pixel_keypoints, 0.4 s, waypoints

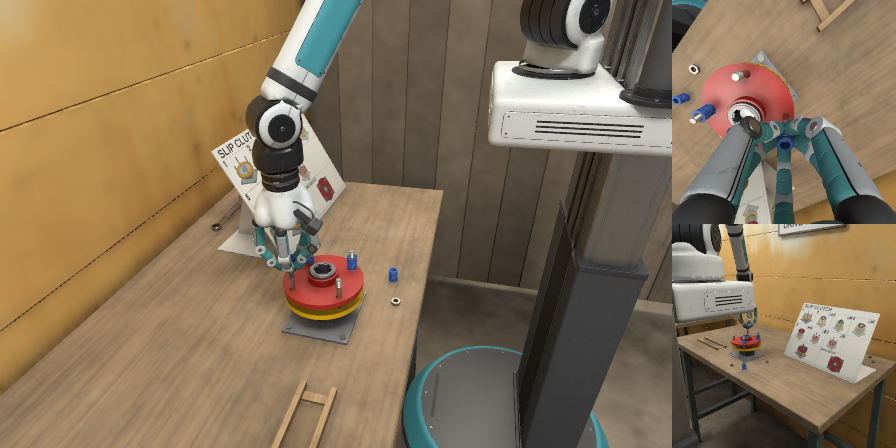R -80 65 760, 5 86 51, -93 -15 33, 16, tips 0 -14 146, 14 -5 146, 10 14 146, -10 14 147, -14 -4 147. Base. Camera 591, -4 -86 -51

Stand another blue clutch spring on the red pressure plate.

R448470505460560508449557502t500504498i495502497m495495497r504493496l505502498 B500500500
